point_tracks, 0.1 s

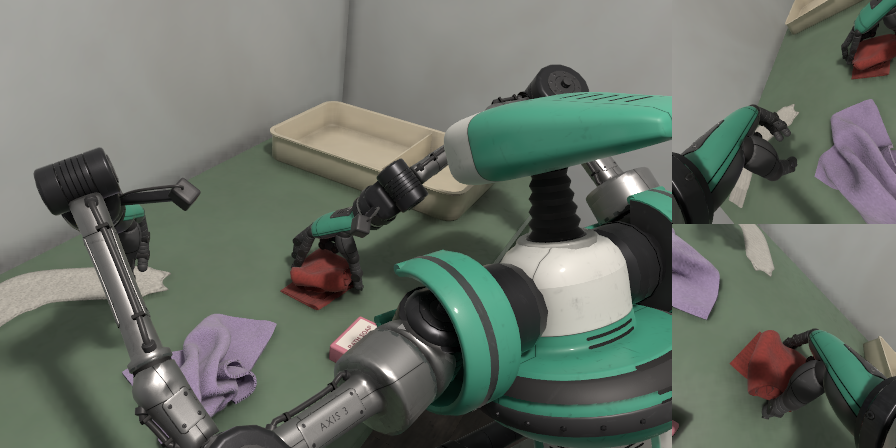R -15 83 1053, -8 85 53, -89 -30 36, 96, tips 15 -12 123, 23 104 125, 7 107 125, -9 41 66, -22 39 60. L -266 65 810, -6 84 53, 11 54 -84, 34, tips 15 -23 124, 23 -72 126, 6 -71 125, -10 -40 66, -21 -39 60. Base. Camera 644, 6 -85 -52
0: (331.4, 211.3, 0.990)
1: (356.9, 283.1, 1.032)
2: (296.9, 260.8, 1.074)
3: (0.015, -0.012, 0.123)
4: (0.023, 0.104, 0.125)
5: (0.007, 0.107, 0.125)
6: (-0.009, 0.041, 0.066)
7: (-0.022, 0.039, 0.060)
10: (120.4, 193.2, 0.746)
11: (128.3, 285.6, 0.788)
12: (134.9, 260.7, 0.833)
13: (0.015, -0.023, 0.124)
14: (0.023, -0.072, 0.126)
15: (0.006, -0.071, 0.125)
16: (-0.010, -0.040, 0.066)
17: (-0.021, -0.039, 0.060)
base: (0.000, 0.000, 0.000)

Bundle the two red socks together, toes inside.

0: (331.1, 214.9, 0.993)
1: (356.4, 286.4, 1.035)
2: (296.9, 263.8, 1.077)
4: (0.024, 0.105, 0.125)
7: (-0.021, 0.039, 0.060)
10: (120.5, 193.1, 0.746)
11: (128.4, 285.5, 0.787)
12: (135.0, 260.7, 0.832)
13: (0.015, -0.022, 0.124)
15: (0.006, -0.072, 0.125)
16: (-0.010, -0.040, 0.067)
